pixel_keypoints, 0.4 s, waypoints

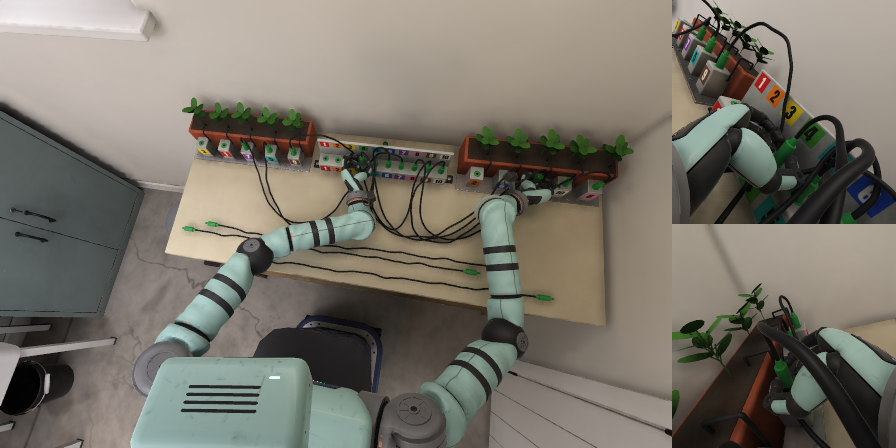R 534 -126 882, 36 -71 60, 93 33 -17, 12, tips 15 22 90, 14 57 91, 5 37 62. L 77 -191 961, 53 -80 28, 84 48 -24, 11, tips 15 -22 91, 14 -56 91, 6 -37 62. Base. Camera 940, -10 -27 -96

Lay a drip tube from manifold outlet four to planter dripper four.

R701472495696424495706428496t500501500i500499501m500500501 L504447498531404497520395499t499501500i500499500m500500500 B500500500
